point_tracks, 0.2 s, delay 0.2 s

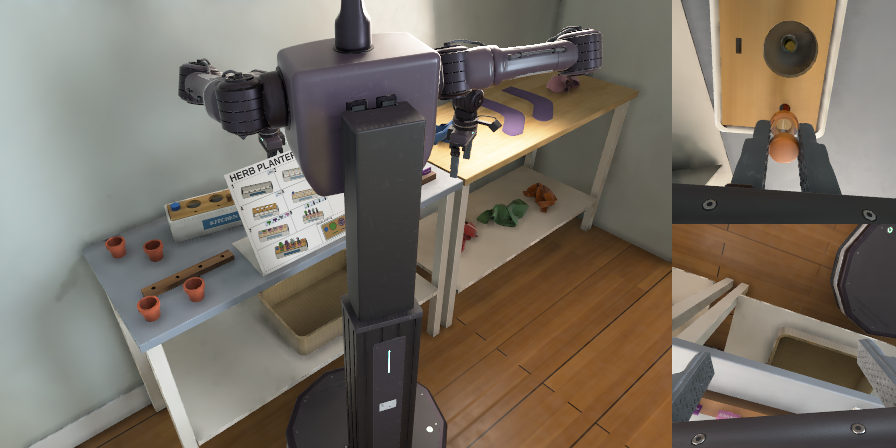R 369 -178 1545, 4 81 59, -48 53 -69, 110. L -203 -183 1690, 4 80 59, -40 -53 75, 20. Base. Camera 985, -4 -80 -59
0: (463.7, 126.0, 1.474)
1: (466.3, 153.4, 1.590)
2: (452.4, 173.3, 1.500)
10: (268.2, 132.9, 1.618)
11: (270.7, 163.7, 1.705)
12: (274.5, 169.3, 1.675)
base: (0.000, 0.000, 0.000)

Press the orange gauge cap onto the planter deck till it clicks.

0: (463.7, 126.0, 1.474)
1: (466.3, 153.4, 1.590)
2: (452.4, 173.4, 1.500)
10: (268.6, 138.6, 1.631)
11: (271.5, 169.5, 1.714)
12: (274.5, 174.0, 1.690)
